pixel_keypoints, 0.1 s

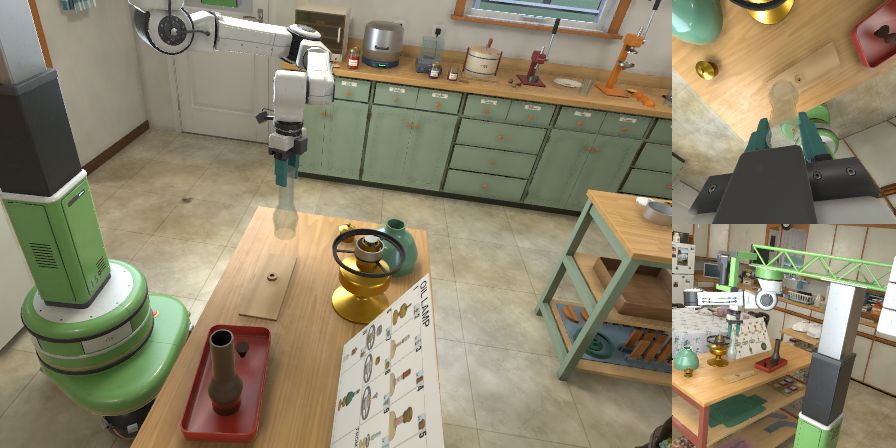R -124 -119 1103, -9 82 56, -46 47 -76, 41. Base. Camera 840, 9 -82 -56

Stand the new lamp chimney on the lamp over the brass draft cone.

R466345466469409466458421470 B500500500
